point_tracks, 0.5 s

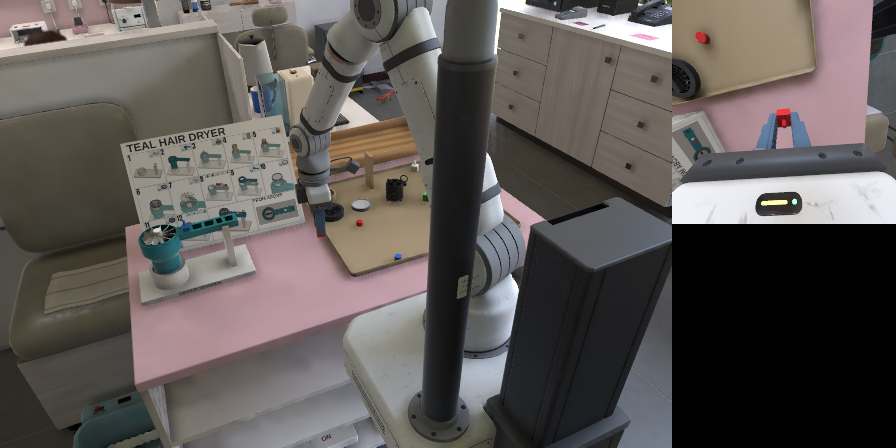R -37 4 1171, 8 83 55, 21 53 -82, 19. Base. Camera 771, -6 -83 -56
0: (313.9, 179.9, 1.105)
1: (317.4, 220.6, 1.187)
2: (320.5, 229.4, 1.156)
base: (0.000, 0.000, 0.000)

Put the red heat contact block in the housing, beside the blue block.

0: (255.7, 164.9, 1.080)
1: (263.4, 209.5, 1.155)
2: (264.8, 213.9, 1.139)
